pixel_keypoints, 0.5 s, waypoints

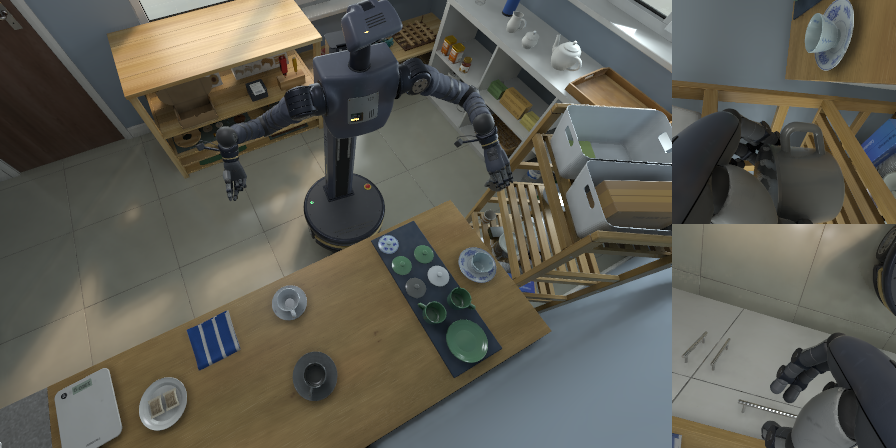R -403 -106 1227, 5 99 -14, -3 14 99, 24, tips 15 27 124, 23 67 125, 6 66 125, -10 40 66, -22 39 60. L 632 -181 1244, 60 48 64, 10 -84 53, 66, tips 15 -9 124, 20 -91 127, 5 -91 126, -12 -90 122, -27 -90 109. Base. Camera 1201, 1 -45 -89

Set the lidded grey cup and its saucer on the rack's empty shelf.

R395413500392455495397460504t500501500m500500500r500500500l500500500 L651401500658419496662439503t499481498i500502501m500514499r500503500l499499500 B634491417
